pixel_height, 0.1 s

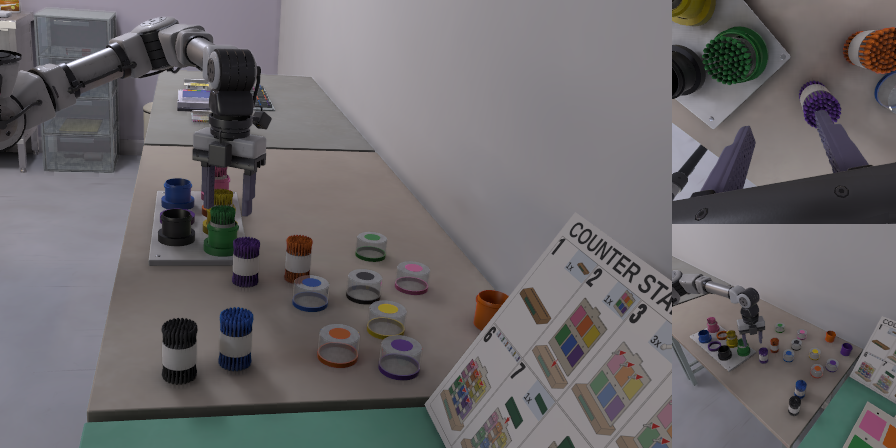R -148 415 1133, 0 100 0, 95 0 -31, 59. Base. Camera 544, 3 36 93, 100 -8 0

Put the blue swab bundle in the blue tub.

R229216128500500499500 B500500500
